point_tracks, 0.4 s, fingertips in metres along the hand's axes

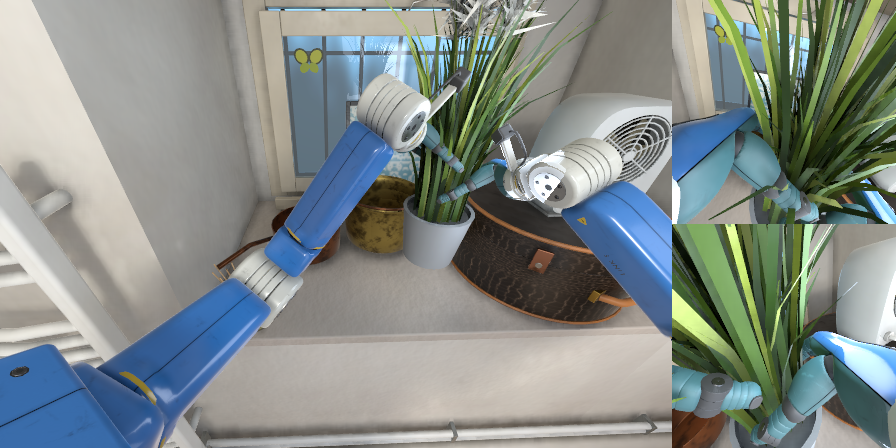R 246 -76 562, -61 24 76, 64 -42 64, 96, tips 14 -15 120, 20 102 126, 3 95 126. L 199 -135 528, 76 39 53, 29 53 -80, 96, tips 14 16 121, 20 -106 124, 4 -97 125. Base. Camera 1496, 0 -83 -55
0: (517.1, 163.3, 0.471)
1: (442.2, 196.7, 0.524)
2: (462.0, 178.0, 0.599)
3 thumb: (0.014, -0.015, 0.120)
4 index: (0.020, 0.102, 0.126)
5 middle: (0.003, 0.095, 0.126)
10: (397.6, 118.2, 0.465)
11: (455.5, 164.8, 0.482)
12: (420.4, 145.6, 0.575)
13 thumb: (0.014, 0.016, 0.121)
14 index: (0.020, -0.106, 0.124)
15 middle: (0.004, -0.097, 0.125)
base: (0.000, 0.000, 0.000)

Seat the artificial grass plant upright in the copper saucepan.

0: (516.6, 163.1, 0.469)
1: (442.9, 195.6, 0.527)
2: (460.5, 178.6, 0.593)
3 thumb: (0.014, -0.009, 0.122)
4 index: (0.021, 0.092, 0.128)
5 middle: (0.004, 0.088, 0.126)
10: (397.7, 117.7, 0.464)
11: (454.2, 163.8, 0.484)
12: (421.5, 145.9, 0.570)
13 thumb: (0.015, 0.002, 0.124)
14 index: (0.021, -0.095, 0.128)
15 middle: (0.004, -0.092, 0.126)
base: (0.021, -0.014, 0.236)
